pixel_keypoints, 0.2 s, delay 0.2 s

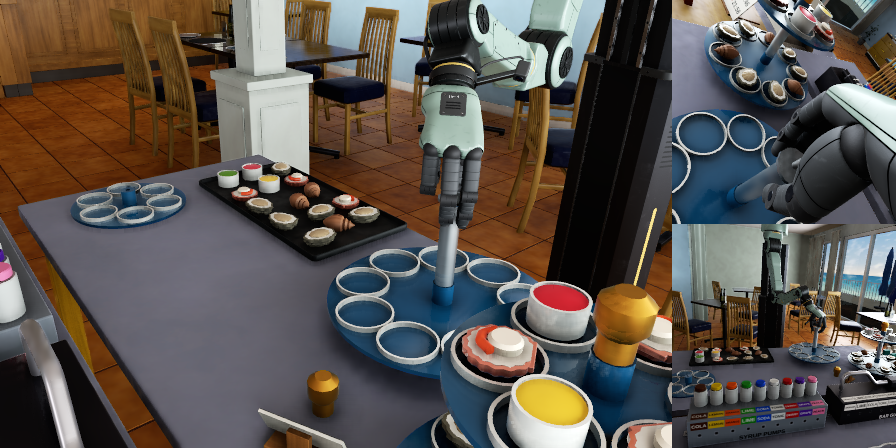R 166 -23 798, -2 91 42, -18 41 -89, 31, tips 20 31 148, 30 81 150, 8 81 150, -14 49 79. Base. Camera 517, 1 -90 -43

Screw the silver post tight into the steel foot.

R625351499604465500628487500t500499500i500500500m500500500r500500499 B500500500
